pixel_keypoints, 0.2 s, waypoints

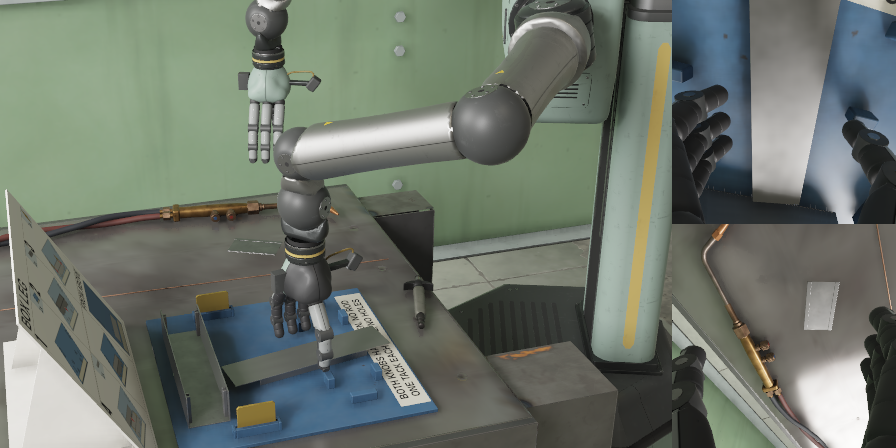R -121 -158 1942, 1 91 42, -11 42 -90, 126, tips 0 -75 145, 23 74 147, 0 74 147, -23 74 147. L -44 178 1572, 0 90 45, 45 39 -80, 92, tips 0 58 146, 23 -52 147, 0 -52 147, -23 -52 147. Base. Camera 1330, -1 -91 -42

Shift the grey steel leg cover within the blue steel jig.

R433283500442355500429395500 L470572501485699504457650498t500493500i500504500m500504500r500504500
